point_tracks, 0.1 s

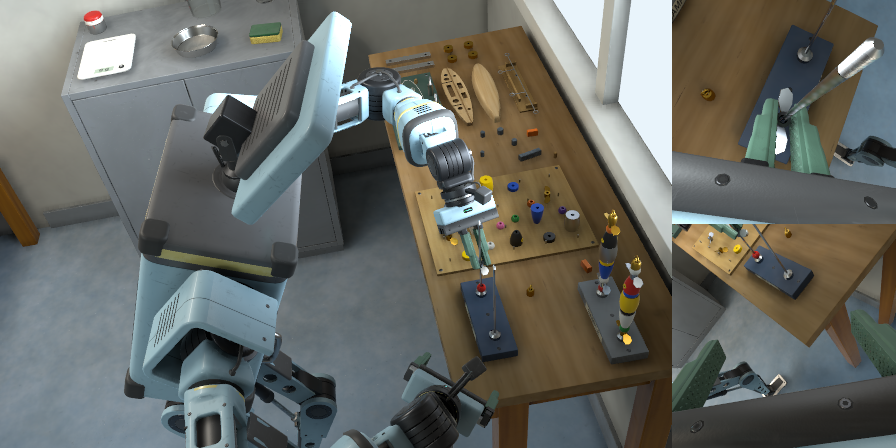R 195 247 1224, 37 -13 92, 85 45 -27, 110. L 283 72 1508, 31 94 11, -94 33 -12, 12. Base. Camera 2126, -15 -70 -70
0: (439.2, 404.6, 1.113)
1: (421.5, 357.7, 1.241)
2: (494.3, 399.3, 1.206)
10: (461.1, 201.9, 1.495)
11: (471.7, 262.5, 1.506)
12: (486.8, 257.0, 1.510)
base: (0.000, 0.000, 0.000)

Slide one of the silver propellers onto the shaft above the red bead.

0: (439.1, 404.4, 1.113)
1: (421.4, 357.5, 1.242)
2: (494.2, 399.0, 1.206)
10: (467.8, 212.6, 1.519)
11: (473.0, 272.7, 1.531)
12: (487.4, 269.3, 1.532)
